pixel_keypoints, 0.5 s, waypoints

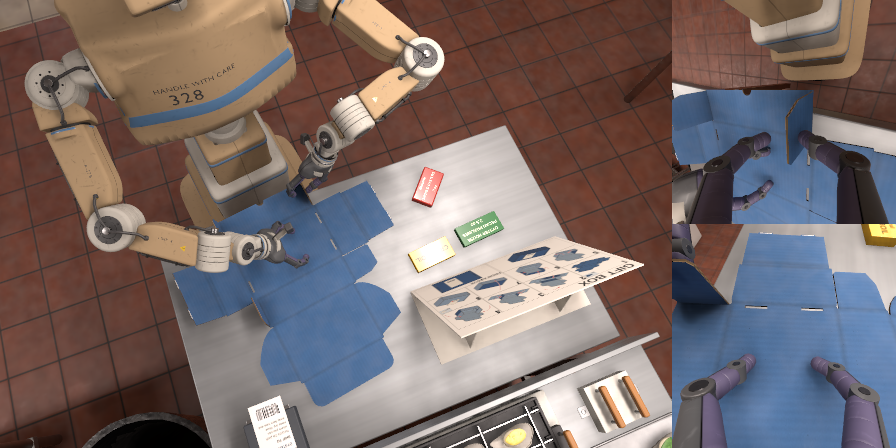R -99 52 1292, 51 0 86, 48 83 -28, 63, tips 0 -41 146, 0 39 146. L -89 -85 1285, -38 47 79, 79 -28 55, 31, tips 0 24 146, 0 -23 146. Base. Camera 2081, 1 -32 -95

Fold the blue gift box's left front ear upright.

R433532508453508509468553508t500501501i500512501 L463431513455465510441471514t500499500i500500500 B500500500
